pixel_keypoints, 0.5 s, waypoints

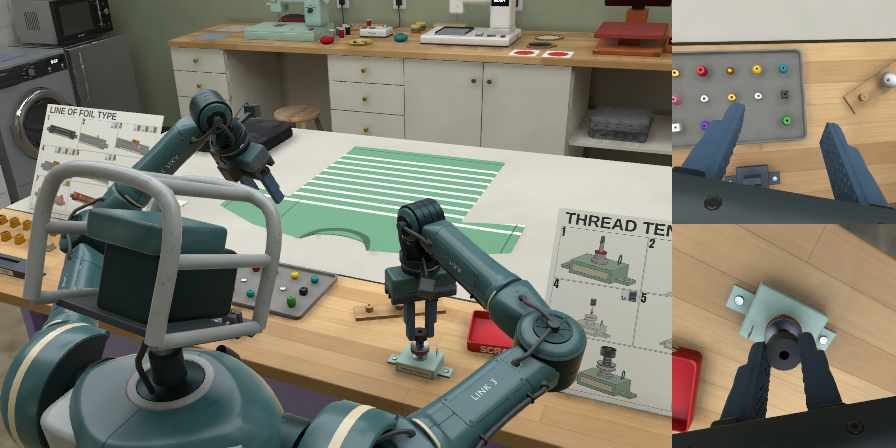R 144 183 1193, 4 91 42, -97 13 -19, 23. L -136 -61 1325, 37 62 69, 74 25 -62, 60. Base. Camera 764, -6 -90 -43

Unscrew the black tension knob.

R584567500599658494565657506 L399386500 B500500500
